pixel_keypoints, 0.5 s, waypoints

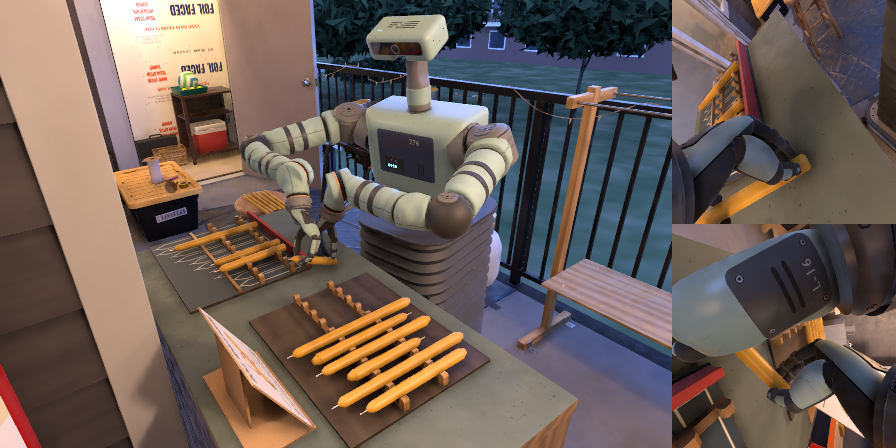R -85 82 1073, -34 92 18, 69 37 -62, 14, tips 13 26 103, 18 53 106, 3 52 105. L -19 80 1160, 21 96 19, 78 -5 -62, 8, tips 13 -28 105, 17 -49 106, 4 -48 105. Base. Camera 1468, -4 -90 -44

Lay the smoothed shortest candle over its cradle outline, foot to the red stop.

R487488486464548491469555500t501518493i499486494m500495498 L490474485498541497492539493t500493499i500500499m500502499
